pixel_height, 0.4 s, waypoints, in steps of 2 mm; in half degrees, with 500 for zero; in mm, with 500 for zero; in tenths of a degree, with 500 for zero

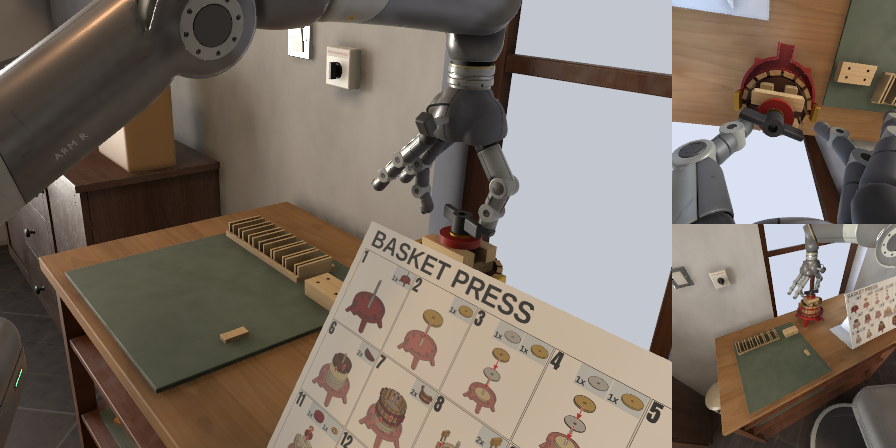R 181 299 807, 0 100 1, -67 0 74, 83, tips 0 -54 175, 30 125 157, 0 52 178, -30 125 157. Base. Camera 1316, 1 38 93, 100 -3 0

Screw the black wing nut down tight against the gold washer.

R454209508500500500499t500501501i500500500m500498500r500500500 B500500500
